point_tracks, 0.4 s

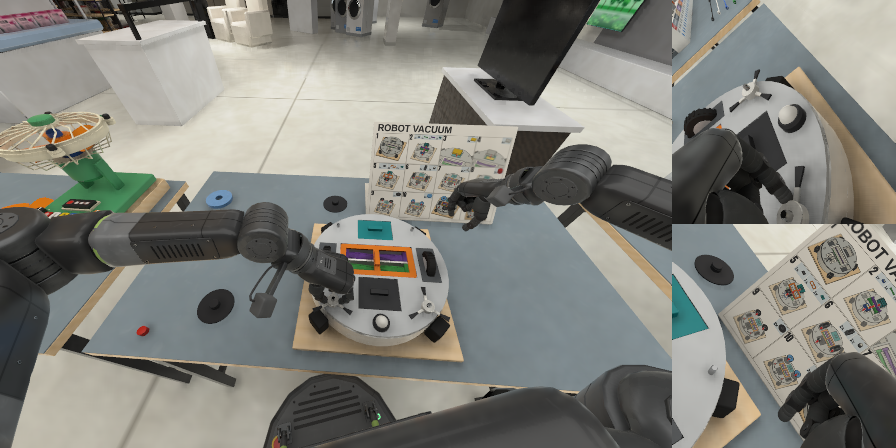R 301 -13 547, -1 67 75, -37 -70 62, 21, tips 15 22 124, 15 72 125, 6 44 74, -10 40 66, -22 39 60. L -6 158 470, -1 66 75, -100 -5 3, 11, tips 15 -28 124, 15 -64 125, 7 -44 64, -10 -43 56, -22 -42 51. Base. Head -11 46. Camera 1380, 1 -67 -75
0: (482.9, 177.6, 0.457)
1: (464.4, 223.6, 0.534)
2: (452.6, 212.2, 0.559)
3: (0.015, 0.022, 0.124)
4: (0.015, 0.072, 0.125)
5: (0.006, 0.044, 0.074)
6: (-0.010, 0.040, 0.066)
7: (-0.022, 0.039, 0.060)
10: (332.4, 269.3, 0.380)
11: (324.8, 297.9, 0.471)
12: (339.6, 298.8, 0.470)
13: (0.015, -0.028, 0.124)
14: (0.015, -0.064, 0.125)
15: (0.007, -0.044, 0.064)
16: (-0.010, -0.043, 0.056)
17: (-0.022, -0.042, 0.051)
base: (0.000, 0.000, 0.000)
head: (-0.201, 0.800)

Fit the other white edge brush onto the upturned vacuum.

0: (458.1, 180.2, 0.460)
1: (444.1, 225.2, 0.538)
2: (431.4, 214.7, 0.561)
5: (0.006, 0.043, 0.073)
7: (-0.021, 0.040, 0.059)
10: (332.4, 269.3, 0.381)
11: (324.9, 297.8, 0.472)
12: (339.6, 298.7, 0.471)
13: (0.015, -0.027, 0.124)
14: (0.015, -0.066, 0.125)
16: (-0.010, -0.043, 0.055)
17: (-0.021, -0.042, 0.051)
base: (0.000, 0.000, 0.001)
